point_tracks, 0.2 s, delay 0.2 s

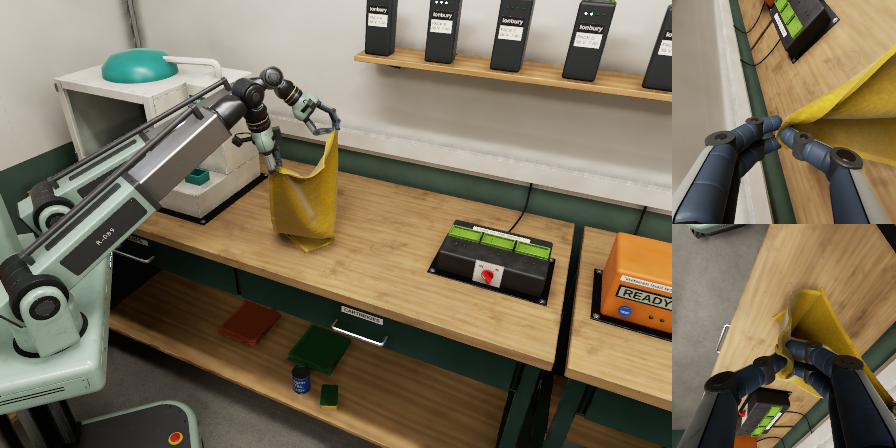R -166 -148 1363, 18 68 71, -12 -70 70, 0, tips 0 -4 141, 12 9 144, -12 9 145. L -9 -298 1560, 74 54 39, -58 81 -2, 0, tips 0 4 141, 12 -10 145, -12 -8 145. Camera 1821, 0 -84 -54
0: (262.1, 134.0, 1.277)
1: (274.8, 171.5, 1.356)
2: (274.5, 167.0, 1.370)
3: (0.000, -0.004, 0.141)
4: (0.012, 0.009, 0.144)
5: (-0.012, 0.009, 0.145)
10: (302.7, 103.9, 1.513)
11: (330.2, 130.8, 1.559)
12: (333.9, 125.6, 1.560)
13: (0.000, 0.004, 0.141)
14: (0.012, -0.010, 0.145)
15: (-0.012, -0.008, 0.145)

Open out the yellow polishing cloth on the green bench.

0: (274.6, 117.5, 1.217)
1: (290.7, 154.9, 1.301)
2: (289.0, 150.3, 1.314)
3: (0.000, 0.017, 0.127)
4: (0.012, -0.012, 0.134)
5: (-0.012, -0.012, 0.133)
10: (311.3, 96.7, 1.478)
11: (343.9, 115.8, 1.531)
12: (346.9, 109.9, 1.525)
13: (0.000, -0.017, 0.128)
14: (0.012, 0.012, 0.134)
15: (-0.012, 0.012, 0.134)
